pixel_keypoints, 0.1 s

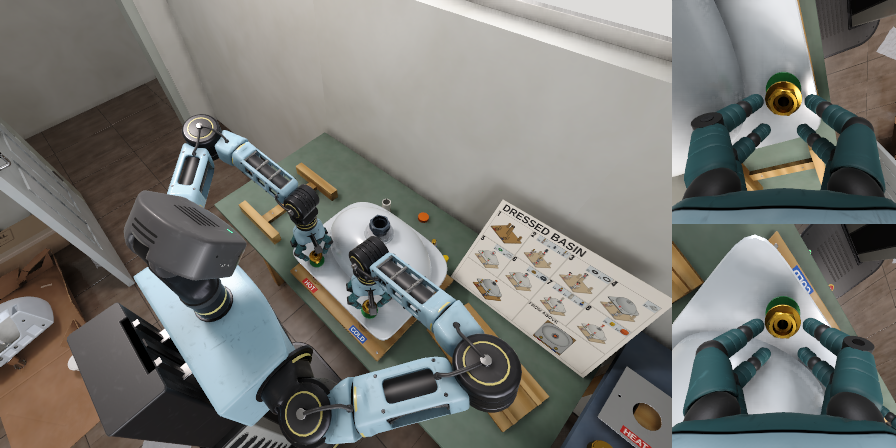R 87 198 898, 7 59 81, -100 9 2, 39, tips 18 -28 131, 19 27 131, -19 24 131, -19 -24 130. L -68 75 1003, 7 58 81, -92 35 -18, 42, tips 19 29 131, 19 -29 131, -19 -23 130, -19 23 130. Base. Camera 1013, -7 -58 -81

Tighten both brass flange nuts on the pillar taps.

R528581498534602509520620488t500502500i500499500m500502500r500498500 L467505495469550488478529503t500498500i500502500m500497501r500503501 B500500500
